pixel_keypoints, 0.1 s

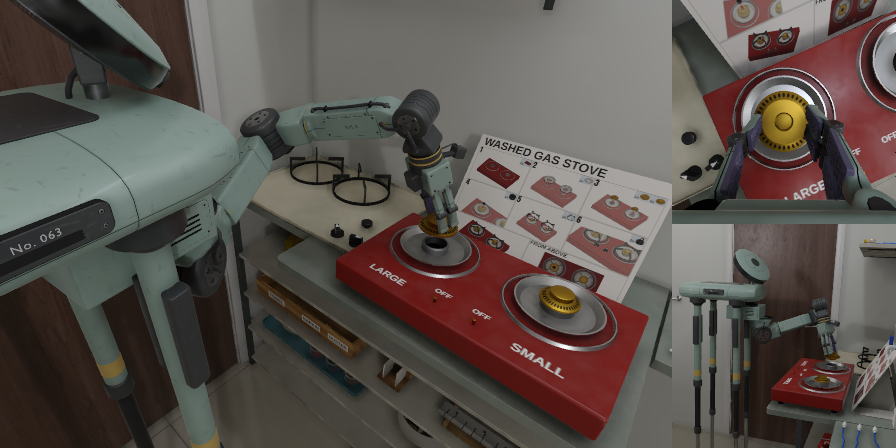R 223 -20 875, 32 72 62, 38 50 -78, 54. Base. Camera 1459, 3 -85 -53

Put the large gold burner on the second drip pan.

R590428508592482502609504511
